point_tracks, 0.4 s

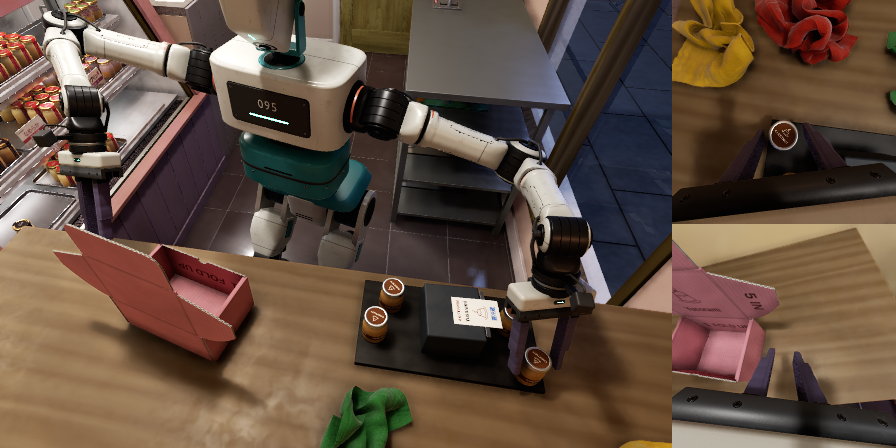R -489 19 828, -2 97 24, -90 -12 43, 32. L 363 253 731, 4 91 42, -99 8 -9, 68. Base. Camera 767, 1 -69 -73
0: (90.6, 174.1, 0.799)
1: (106.5, 233.9, 0.817)
2: (90.1, 230.6, 0.839)
10: (546.1, 308.1, 0.681)
11: (511.0, 364.5, 0.728)
12: (556.7, 359.2, 0.735)
base: (0.000, 0.000, 0.000)

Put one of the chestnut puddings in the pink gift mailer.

0: (90.5, 174.0, 0.799)
1: (106.4, 233.8, 0.816)
2: (90.0, 230.5, 0.839)
10: (545.4, 310.9, 0.684)
11: (510.5, 366.9, 0.731)
12: (556.0, 361.6, 0.738)
